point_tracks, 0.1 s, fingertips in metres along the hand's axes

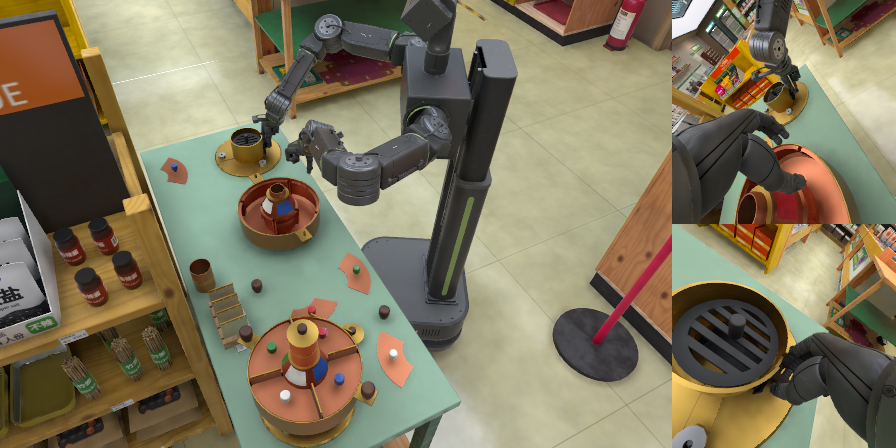R -243 -288 1802, -6 83 55, -36 -53 77, 10, tips 12 28 104, 20 51 105, 5 50 105, -8 35 47, -18 35 43. L -101 -177 1516, -1 67 74, 65 57 -51, 51, tips 12 -7 104, 20 -71 105, 5 -71 105, -8 -33 56, -18 -33 50. Base. Camera 1170, 1 -68 -74
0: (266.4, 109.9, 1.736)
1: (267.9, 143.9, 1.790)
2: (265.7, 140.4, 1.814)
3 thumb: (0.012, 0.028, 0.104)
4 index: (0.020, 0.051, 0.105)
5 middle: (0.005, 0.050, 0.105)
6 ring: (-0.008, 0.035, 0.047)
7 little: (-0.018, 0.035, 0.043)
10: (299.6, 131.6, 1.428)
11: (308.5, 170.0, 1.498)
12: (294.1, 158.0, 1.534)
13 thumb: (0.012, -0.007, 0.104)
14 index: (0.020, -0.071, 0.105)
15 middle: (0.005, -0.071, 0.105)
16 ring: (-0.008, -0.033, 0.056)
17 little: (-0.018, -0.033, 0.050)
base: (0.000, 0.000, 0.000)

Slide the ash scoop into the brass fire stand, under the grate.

0: (266.4, 109.9, 1.736)
1: (267.9, 144.0, 1.789)
2: (265.5, 140.2, 1.814)
3 thumb: (0.013, 0.026, 0.104)
4 index: (0.020, 0.052, 0.105)
5 middle: (0.005, 0.052, 0.105)
10: (299.7, 131.5, 1.428)
11: (308.5, 169.9, 1.498)
12: (294.2, 158.0, 1.534)
17 little: (-0.017, -0.033, 0.050)
